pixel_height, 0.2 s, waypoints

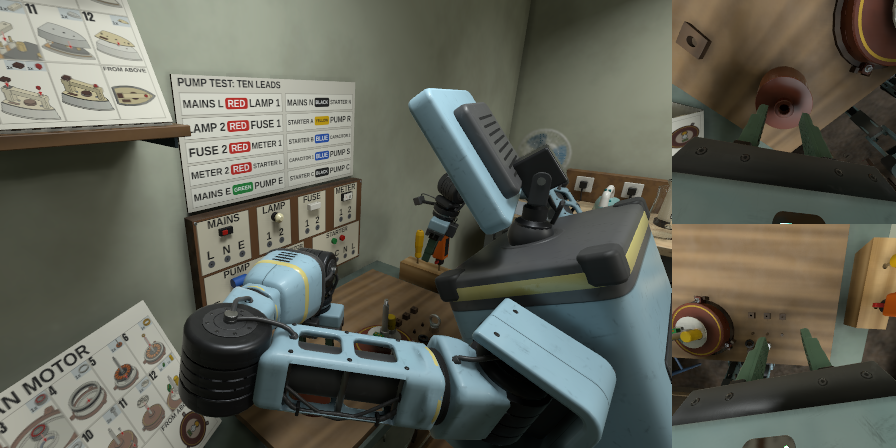R 272 434 985, -22 97 12, 45 0 89, 46. L -37 524 646, 1 100 0, 98 -1 -21, 45. Base. Camera 651, 0 33 94, 100 -1 0

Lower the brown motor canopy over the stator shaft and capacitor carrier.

R428252217500499499500 L315360117500500500500 B499500500
